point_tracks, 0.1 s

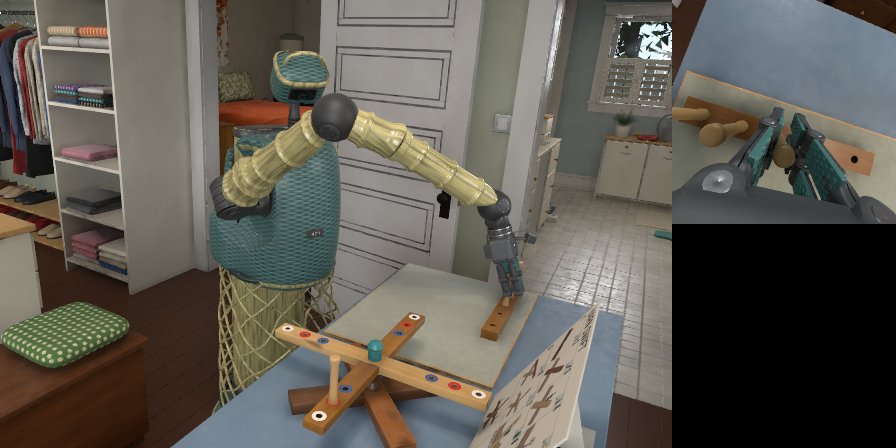R 476 172 1422, 26 96 14, -47 25 -84, 13. Base. Camera 669, 5 -95 -31
0: (502.2, 244.6, 1.405)
1: (513.1, 284.9, 1.436)
2: (510.8, 289.1, 1.408)
base: (0.000, 0.000, 0.000)

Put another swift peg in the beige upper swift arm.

0: (503.5, 235.0, 1.397)
1: (514.0, 276.4, 1.422)
2: (512.6, 279.0, 1.405)
